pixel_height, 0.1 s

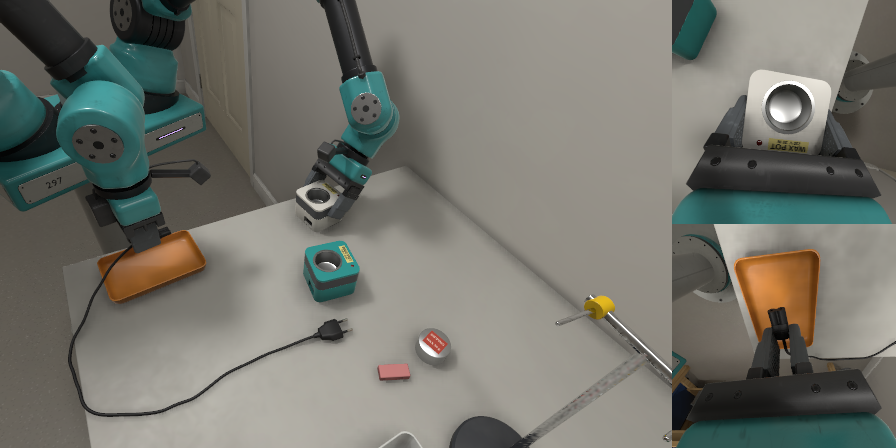R -249 443 411, 1 100 1, 65 0 -76, 16. L 30 485 586, -45 81 -38, -65 0 76, 75. Camera 524, 8 68 73, 99 -11 0

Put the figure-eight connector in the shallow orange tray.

R137238078499500501484 L322200040500500500490
